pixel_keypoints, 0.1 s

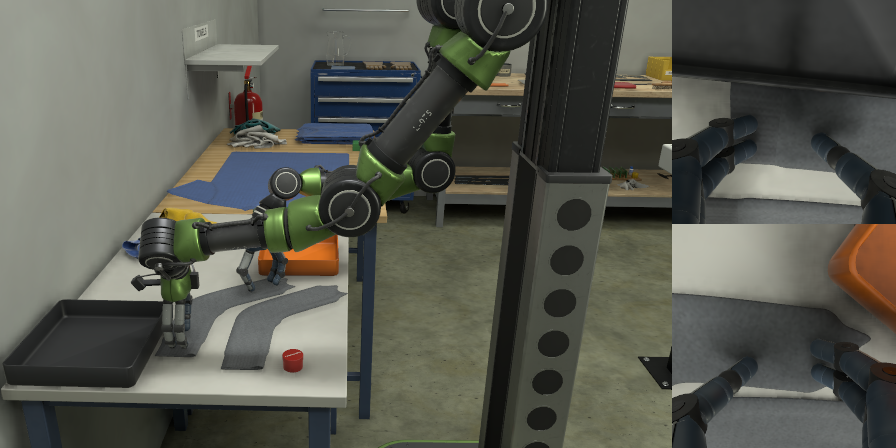R -173 134 1450, -1 93 37, 75 -24 62, 45, tips 0 -31 146, 12 30 147, -12 30 147. L -309 217 1238, -1 93 37, 1 -37 93, 46, tips 0 32 146, 12 -31 147, -12 -31 147. Base. Camera 686, 1 -93 -37

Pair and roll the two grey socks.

R424514501414591499438578502t500500500i500500500m500500500 L342580501350649498343672502t500500500i500500500m500500500 B500500500
